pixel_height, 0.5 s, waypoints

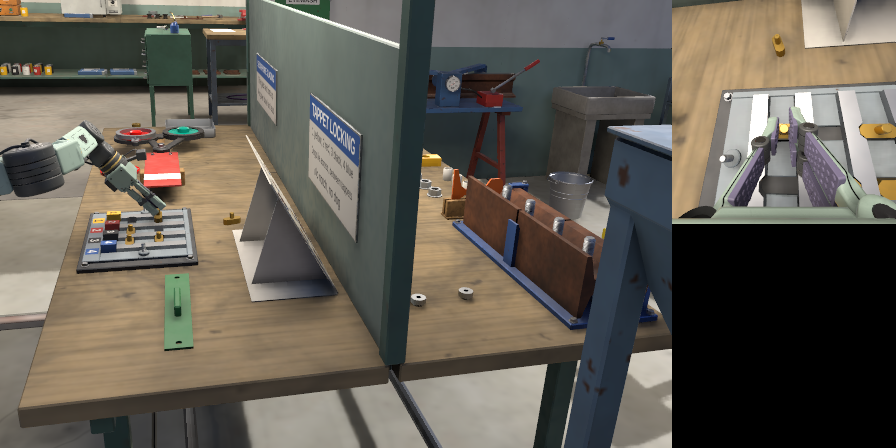R -461 602 1668, 61 76 22, 24 9 -97, 11. Base. Camera 675, 1 36 93, 100 -3 0

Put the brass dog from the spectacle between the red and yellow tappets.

R155206064493500498489
